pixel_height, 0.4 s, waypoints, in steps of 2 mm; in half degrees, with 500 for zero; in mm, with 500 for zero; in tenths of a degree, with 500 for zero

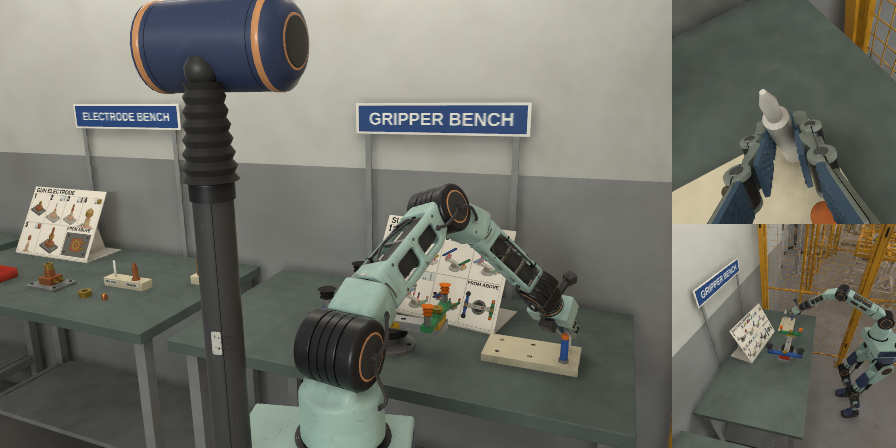R 566 654 1393, 49 64 59, 76 1 -65, 18. Base. Camera 1581, -1 25 97, 100 3 0

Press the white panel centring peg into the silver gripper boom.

R559310490500498500482 B500500500
